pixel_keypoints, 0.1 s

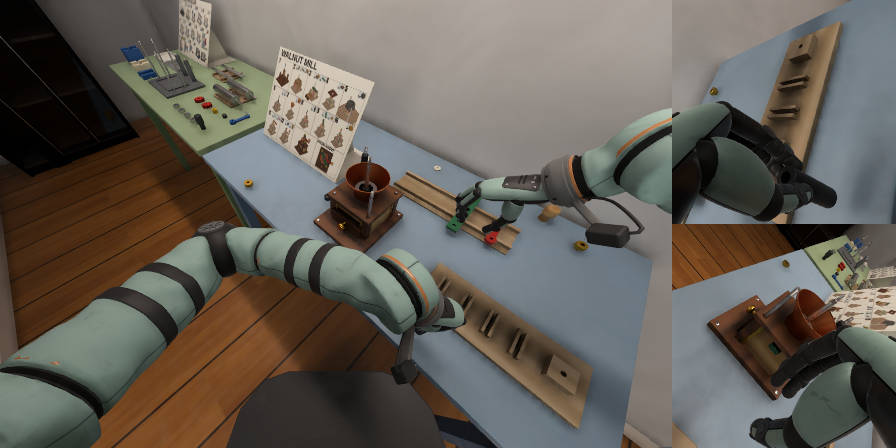R 245 -3 394, 1 59 81, -77 -51 38, 29, tips 12 19 104, 18 60 105, 4 60 105. L 164 179 394, 0 59 80, -99 10 -7, 10, tips 13 -27 105, 17 -50 105, 4 -51 105. Base. Head 0 43. Camera 515, 0 -60 -80

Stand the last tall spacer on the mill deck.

R681415501649505503625486498t500501500i500499500 L611565498578611500589608497t501487496i500510497m500504498 B500500500
